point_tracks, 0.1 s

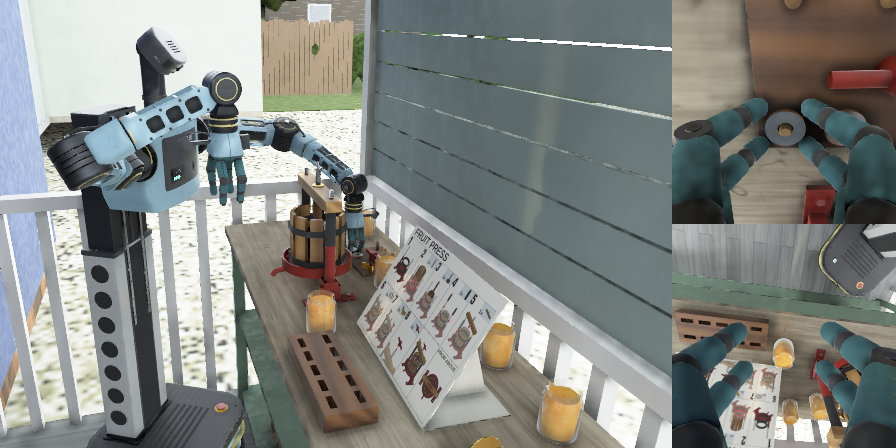R -234 -66 1208, -2 94 34, -44 -31 84, 57, tips 19 -37 131, 19 37 132, -19 36 131, -19 -36 131. L 54 81 1893, -2 94 34, 31 33 -89, 26, tips 19 21 131, 19 -21 131, -19 -21 131, -19 21 131. Base. Camera 742, 2 -94 -34
0: (223.1, 136.2, 1.168)
1: (230.9, 196.9, 1.176)
2: (220.8, 187.2, 1.241)
3: (0.019, -0.037, 0.131)
4: (0.019, 0.037, 0.132)
5: (-0.019, 0.036, 0.131)
6: (-0.019, -0.036, 0.131)
10: (352.1, 213.3, 1.852)
11: (353.3, 249.7, 1.872)
12: (348.8, 244.6, 1.913)
13: (0.019, 0.021, 0.131)
14: (0.019, -0.021, 0.131)
15: (-0.019, -0.021, 0.131)
16: (-0.019, 0.021, 0.131)
base: (0.000, 0.000, 0.000)

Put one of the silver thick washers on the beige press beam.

0: (223.4, 136.2, 1.168)
1: (231.2, 196.8, 1.176)
2: (221.1, 187.3, 1.241)
3: (0.019, -0.036, 0.131)
4: (0.019, 0.037, 0.131)
6: (-0.019, -0.037, 0.131)
10: (352.0, 213.5, 1.851)
11: (352.7, 249.4, 1.876)
12: (349.1, 245.4, 1.909)
13: (0.019, 0.017, 0.131)
14: (0.019, -0.016, 0.131)
15: (-0.019, -0.017, 0.131)
16: (-0.019, 0.017, 0.131)
